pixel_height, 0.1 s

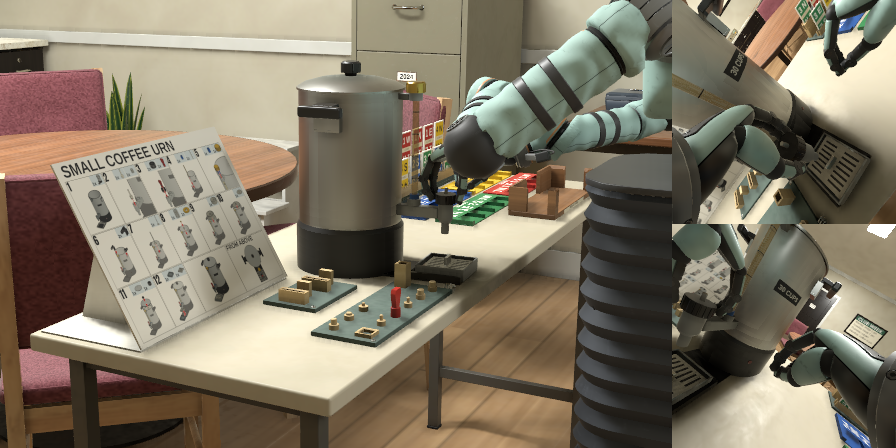R 244 416 1965, -52 84 -14, -84 -47 25, 0, tips 12 40 103, 21 40 101, 2 41 103. L 196 401 1835, -1 100 -1, 77 0 -64, 41, tips 13 -12 105, 20 -66 105, 5 -66 106. Base. Camera 548, 0 24 97, 100 0 0

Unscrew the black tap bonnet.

R463188132t499496501i500500500m499501501 L445194148500549499500t500501500i500500500m500500500 B500500500
